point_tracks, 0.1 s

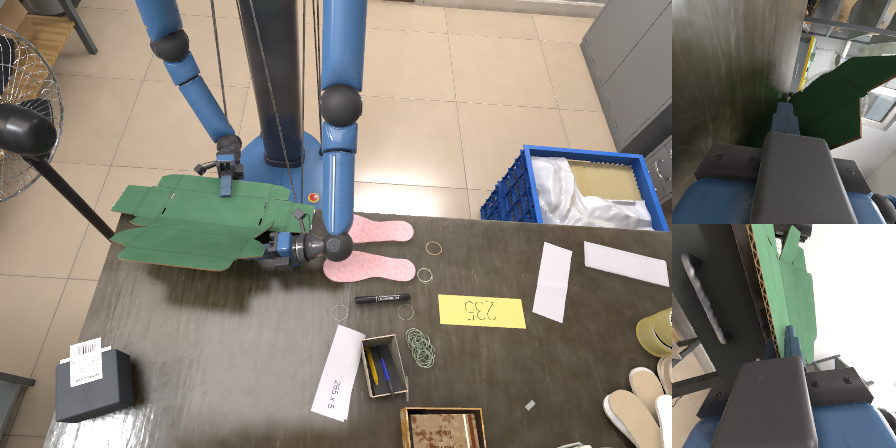R -305 -79 1137, 13 76 -64, 5 -65 -76, 7. L -215 71 991, -97 9 20, -22 -48 -85, 0. Base. Camera 973, 5 -47 -88
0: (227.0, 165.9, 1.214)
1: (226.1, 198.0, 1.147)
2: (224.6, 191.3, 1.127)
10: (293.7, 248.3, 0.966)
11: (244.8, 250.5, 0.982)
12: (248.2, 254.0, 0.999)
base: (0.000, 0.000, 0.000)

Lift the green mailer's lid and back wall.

0: (226.6, 163.6, 1.207)
1: (225.9, 196.5, 1.144)
2: (224.7, 191.7, 1.128)
10: (294.3, 245.5, 0.961)
11: (245.2, 246.6, 0.977)
12: (248.5, 250.2, 0.994)
